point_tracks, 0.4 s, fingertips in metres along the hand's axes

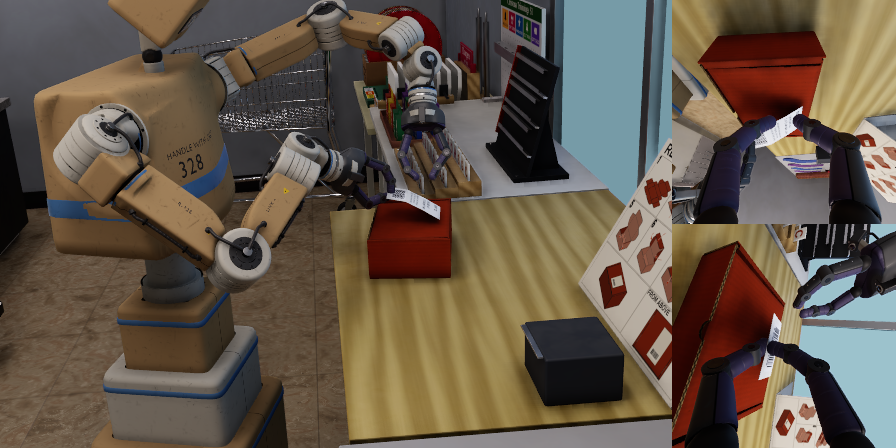R 114 -78 1712, 79 20 58, 38 -90 -21, 0, tips 0 -23 145, 0 -12 140. L 182 -104 1781, 0 99 -17, 99 -3 -15, 19, tips 0 18 146, 0 -17 146. Base. Camera 669, -7 -94 -34
0: (345.0, 169.5, 1.643)
1: (390.4, 188.2, 1.715)
2: (394.3, 179.0, 1.710)
3 thumb: (0.000, -0.023, 0.145)
4 index: (0.000, -0.012, 0.140)
10: (421.9, 116.8, 1.801)
11: (432.3, 172.5, 1.778)
12: (413.5, 173.1, 1.784)
13 thumb: (0.000, 0.018, 0.146)
14 index: (0.000, -0.017, 0.146)
base: (0.000, 0.000, 0.000)

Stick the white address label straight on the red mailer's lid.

0: (345.6, 169.9, 1.644)
1: (390.9, 188.7, 1.716)
2: (394.9, 179.5, 1.712)
3 thumb: (0.000, -0.011, 0.141)
4 index: (0.000, -0.023, 0.133)
10: (422.0, 117.1, 1.800)
11: (432.7, 172.8, 1.777)
12: (413.3, 173.4, 1.783)
14 index: (0.000, -0.018, 0.147)
